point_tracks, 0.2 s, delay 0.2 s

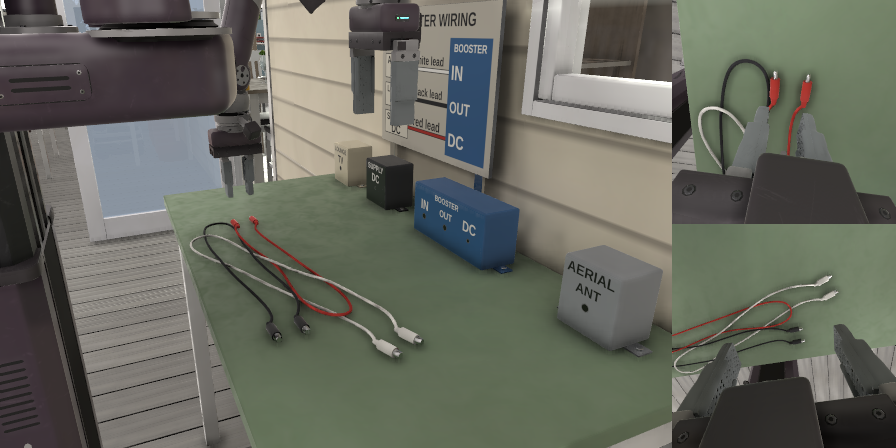R 58 -146 674, 2 94 35, 39 31 -86, 94. L -195 -71 1069, 2 94 35, 92 -15 35, 30. Base. Camera 1145, -2 -94 -35
0: (381.8, 6.6, 0.632)
1: (361.2, 103.0, 0.723)
2: (403.3, 114.4, 0.624)
10: (232.9, 128.8, 1.027)
11: (250.4, 186.5, 1.077)
12: (226.0, 189.7, 1.060)
base: (0.000, 0.000, 0.000)

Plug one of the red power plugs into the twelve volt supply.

0: (381.8, 6.7, 0.631)
1: (361.3, 103.1, 0.723)
2: (403.4, 114.5, 0.624)
10: (229.1, 135.7, 1.028)
11: (246.5, 192.7, 1.081)
12: (222.5, 196.5, 1.060)
